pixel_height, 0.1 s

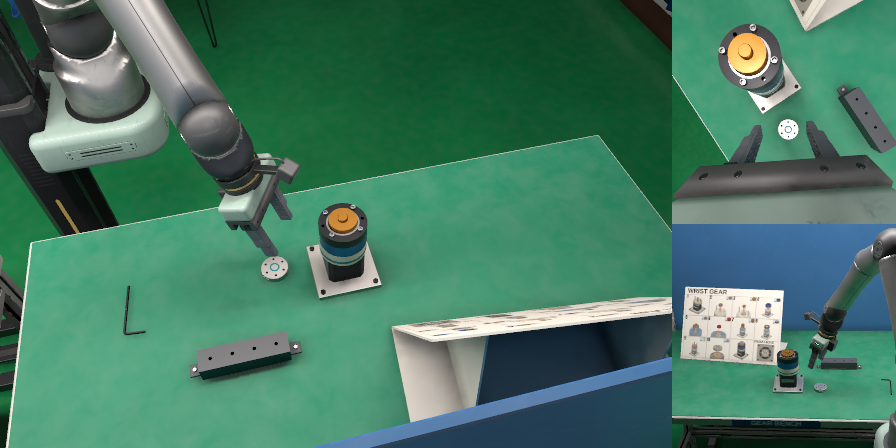R -105 708 532, 31 95 -5, -26 3 -96, 63. Camera 827, -1 79 61, 100 2 0

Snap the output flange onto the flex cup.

R271245076496491498500
